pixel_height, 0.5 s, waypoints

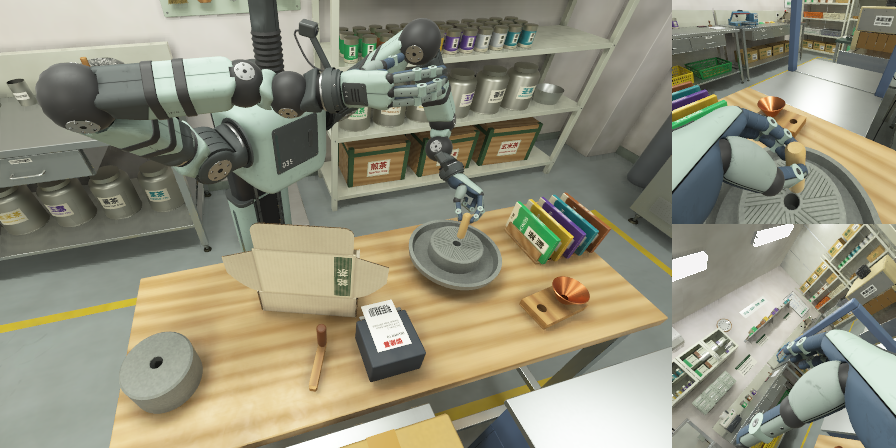R 122 170 524, 88 -17 44, 44 -6 -90, 81, tips 13 -10 103, 18 89 104, 3 90 105, -11 90 102. L 334 574 636, -21 64 -74, -96 -1 27, 14, tips 13 -27 104, 20 -54 105, 5 -53 105, -8 -36 46. Base. Camera 747, 0 68 73, 100 0 0

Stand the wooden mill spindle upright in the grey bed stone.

R417065578500500500500 L464218170502500500487t502486495i499508497m499507497r500500500 B500500500
